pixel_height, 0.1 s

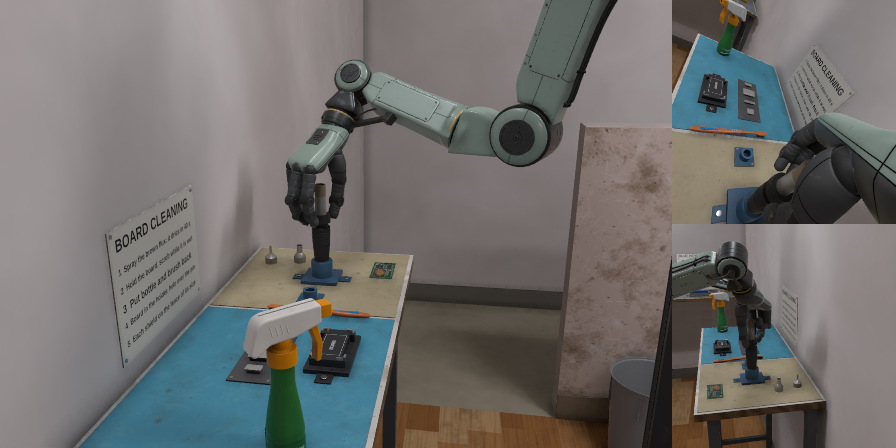R -33 325 1109, 2 100 0, -71 1 -70, 41, tips 19 26 148, 31 85 149, 8 86 150, -14 49 80. Camera 457, 0 30 95, 100 2 0

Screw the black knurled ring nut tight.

R320213132500500500497t500503500i500499500m500496499r500500499
